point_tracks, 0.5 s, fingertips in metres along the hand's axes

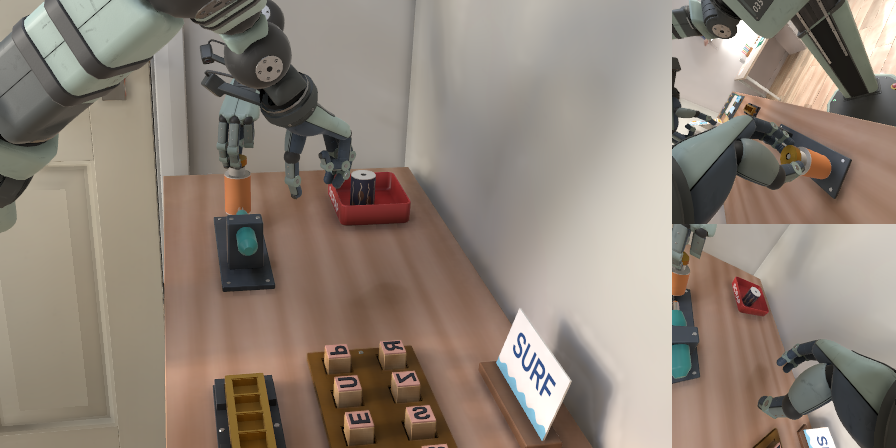R -25 -49 1084, -3 90 43, 73 -27 62, 45, tips 13 10 104, 20 68 105, 5 68 105, -9 33 56. L -146 -98 1311, -4 90 42, 18 -41 89, 22, tips 15 -23 104, 20 -57 105, 4 -59 105, -8 -34 49. Base. Camera 1415, 3 -90 -43
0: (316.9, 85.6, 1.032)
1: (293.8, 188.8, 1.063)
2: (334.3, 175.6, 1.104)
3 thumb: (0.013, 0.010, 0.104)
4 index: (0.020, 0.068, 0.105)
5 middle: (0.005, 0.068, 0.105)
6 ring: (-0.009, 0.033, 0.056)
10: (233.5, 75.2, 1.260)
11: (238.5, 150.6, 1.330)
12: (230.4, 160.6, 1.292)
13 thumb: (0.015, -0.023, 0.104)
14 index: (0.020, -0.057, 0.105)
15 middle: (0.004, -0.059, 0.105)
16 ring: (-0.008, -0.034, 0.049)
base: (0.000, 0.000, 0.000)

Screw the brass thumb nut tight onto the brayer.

0: (316.8, 85.6, 1.032)
1: (293.8, 188.7, 1.063)
2: (334.1, 175.6, 1.104)
4 index: (0.020, 0.067, 0.105)
5 middle: (0.005, 0.067, 0.105)
6 ring: (-0.009, 0.033, 0.055)
10: (234.1, 74.7, 1.260)
11: (241.6, 148.6, 1.336)
12: (228.0, 161.7, 1.286)
13 thumb: (0.014, -0.014, 0.104)
14 index: (0.019, -0.065, 0.105)
15 middle: (0.004, -0.067, 0.105)
16 ring: (-0.008, -0.034, 0.051)
